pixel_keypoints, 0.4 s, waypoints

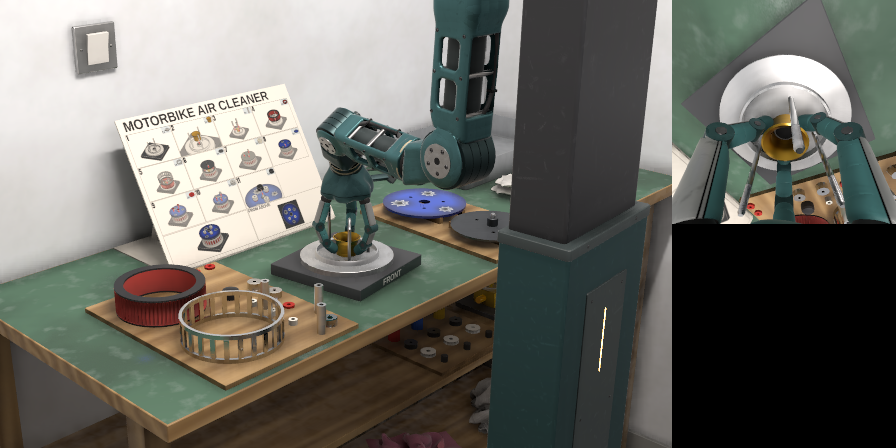R 20 36 1837, 0 93 36, -16 35 -92, 33, tips 0 -23 152, 22 13 152, -22 13 152. Base. Camera 1541, 0 -93 -36

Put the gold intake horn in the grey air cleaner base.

R510436500511523496509534505t500538474i455477463m546478462
